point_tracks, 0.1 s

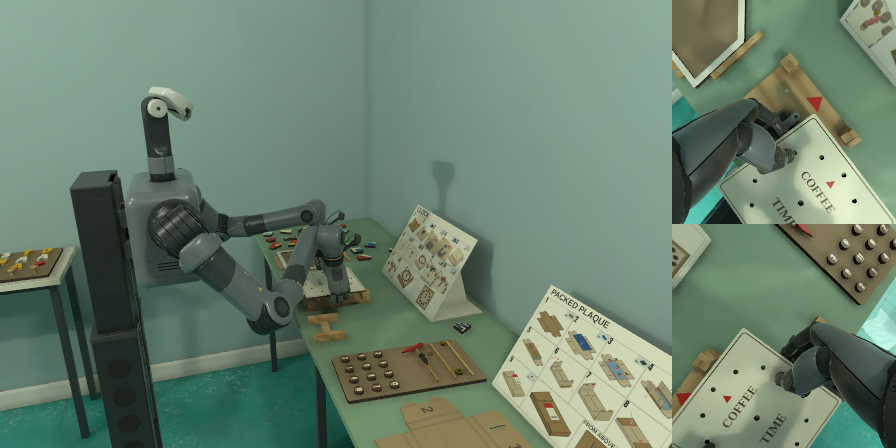R 8 214 1645, -11 44 89, 26 88 -40, 8, tips 17 38 123, 25 66 124, 6 60 125, -14 63 121. L -17 163 1804, 28 87 -41, 11 -45 -88, 8, tips 17 -37 122, 25 -64 124, 6 -58 125, -14 -60 121. Base. Camera 830, -2 -95 -32
0: (342.3, 276.3, 1.538)
1: (336.4, 285.2, 1.651)
2: (338.7, 293.2, 1.639)
3: (0.017, 0.038, 0.123)
4: (0.025, 0.066, 0.124)
5: (0.006, 0.060, 0.125)
6: (-0.014, 0.063, 0.121)
10: (321.3, 239.2, 1.854)
11: (330.7, 267.5, 1.792)
12: (329.9, 270.5, 1.816)
13: (0.017, -0.037, 0.122)
14: (0.025, -0.064, 0.124)
15: (0.006, -0.058, 0.125)
16: (-0.014, -0.060, 0.121)
base: (0.000, 0.000, 0.000)

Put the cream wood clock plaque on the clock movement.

0: (340.5, 266.9, 1.578)
1: (333.8, 277.3, 1.688)
2: (335.6, 282.9, 1.680)
3: (0.018, 0.042, 0.122)
4: (0.025, 0.063, 0.124)
5: (0.006, 0.055, 0.123)
10: (315.9, 232.4, 1.887)
11: (326.0, 260.3, 1.831)
12: (325.3, 262.5, 1.848)
13: (0.017, -0.040, 0.122)
14: (0.025, -0.061, 0.124)
15: (0.006, -0.053, 0.123)
16: (-0.014, -0.058, 0.120)
